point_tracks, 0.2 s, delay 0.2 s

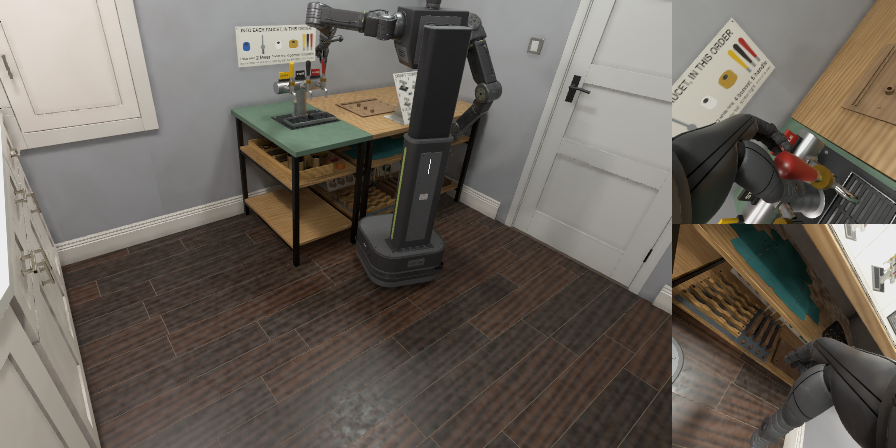R 641 -415 2264, 15 84 53, -41 -43 80, 81, tips 13 -10 103, 18 89 104, 3 90 105, -10 90 102, -24 88 86. L -68 -912 2194, -4 85 53, 33 51 -79, 37, tips 13 -14 105, 20 -64 105, 5 -64 105, -8 -33 55, -18 -34 49. Base. Camera 1515, 5 -84 -55
0: (445.0, 131.9, 2.201)
1: (450.7, 154.2, 2.223)
2: (439.7, 149.3, 2.304)
3: (0.013, -0.010, 0.103)
4: (0.018, 0.089, 0.104)
5: (0.003, 0.090, 0.105)
6: (-0.010, 0.090, 0.102)
7: (-0.024, 0.088, 0.086)
10: (323.4, 37.8, 2.131)
11: (324.4, 62.1, 2.171)
12: (321.3, 60.3, 2.216)
13: (0.013, -0.014, 0.105)
14: (0.020, -0.064, 0.105)
15: (0.005, -0.064, 0.105)
16: (-0.008, -0.033, 0.055)
17: (-0.018, -0.034, 0.049)
base: (0.000, 0.000, 0.000)

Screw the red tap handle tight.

0: (445.1, 131.9, 2.201)
1: (450.7, 154.2, 2.224)
2: (439.7, 149.3, 2.304)
6: (-0.011, 0.090, 0.102)
10: (323.6, 37.4, 2.130)
11: (326.6, 61.6, 2.180)
12: (319.2, 59.9, 2.210)
